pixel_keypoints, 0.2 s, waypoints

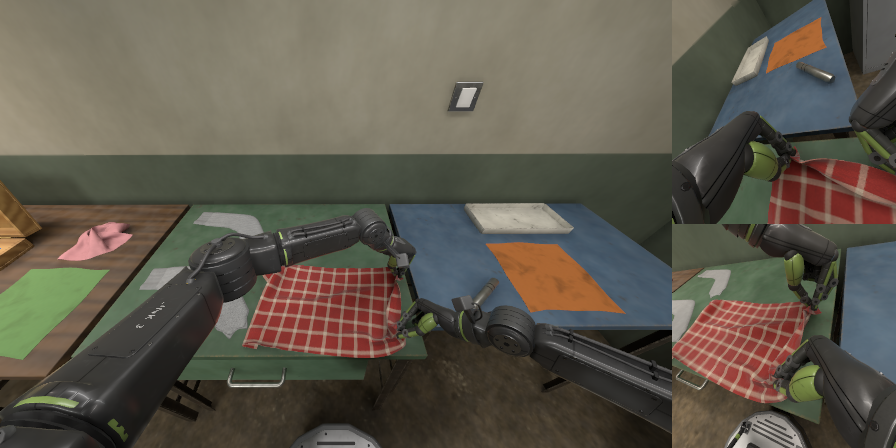R 156 258 542, -70 65 29, -6 -46 88, 0, tips 15 38 125, 23 49 125, 7 48 126, -10 43 56, -22 41 51. L 178 138 640, 3 80 60, -90 29 -34, 0, tips 12 -42 122, 24 -47 125, 6 -56 123, -10 -43 56, -22 -42 50. Base. Head 0 41. Camera 1412, 0 -75 -66

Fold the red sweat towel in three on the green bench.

R607606464566657460563641474t502518493i497491497m499493495r500500500l501499501 L562515464554565469559562469t505492497i497508497m500501500r500500500l501500500 B500500500 E503500
